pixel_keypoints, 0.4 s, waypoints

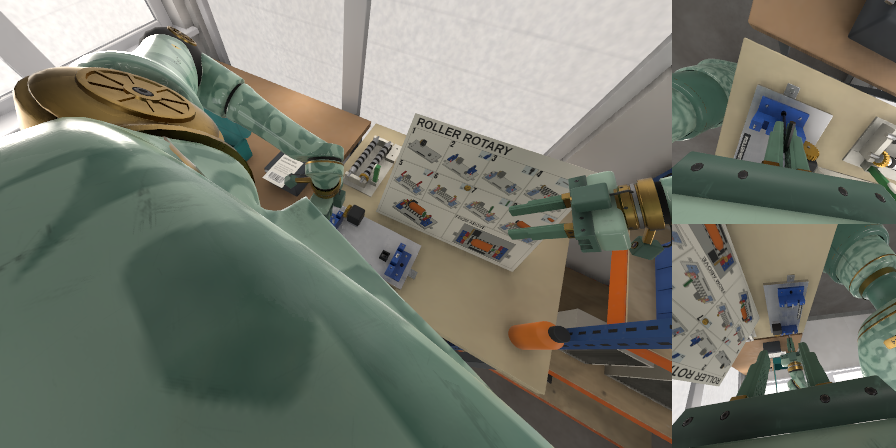R 326 -4 426, -62 15 77, -35 83 -44, 41. L -24 -28 669, 0 47 88, 37 -82 44, 4. Base. Head 50 62. Camera 663, 0 -47 -88

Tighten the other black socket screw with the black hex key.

R782475501 L488445503491481500489487506 B500500500
